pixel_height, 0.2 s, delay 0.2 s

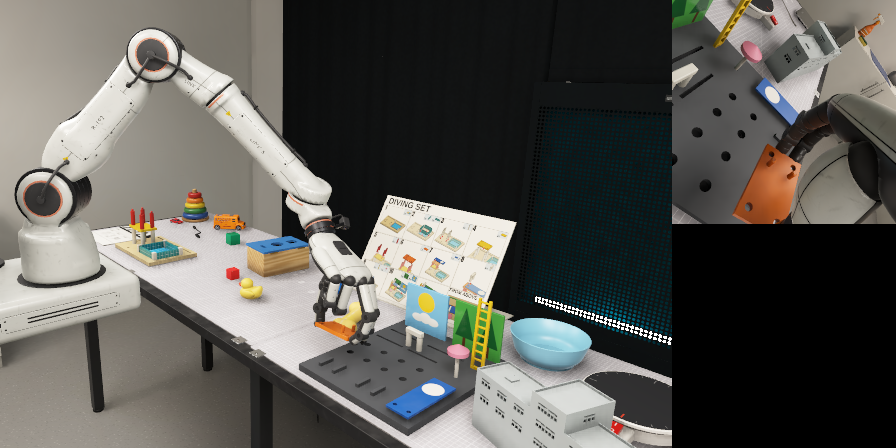R 24 489 1042, -13 98 -16, 71 -2 -71, 91, tips 22 5 177, 33 117 178, 9 117 178, -15 60 80, -31 60 73. Base. Camera 587, 1 25 97, 100 -3 0

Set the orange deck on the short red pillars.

R315304119497472509485t500517500i500492500m500492499r500501499l501500500 B500500500
